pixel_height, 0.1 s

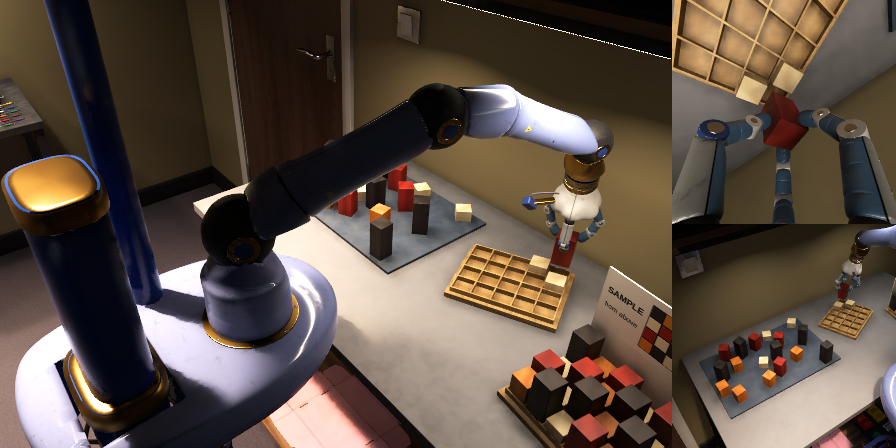R 459 694 943, 12 97 20, 48 -24 85, 37, tips 0 -25 145, 25 13 146, -24 13 145. Base. Camera 817, -1 57 82, 100 2 0

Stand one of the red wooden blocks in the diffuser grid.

R567240117500500499485t500505498i486496495m514497495
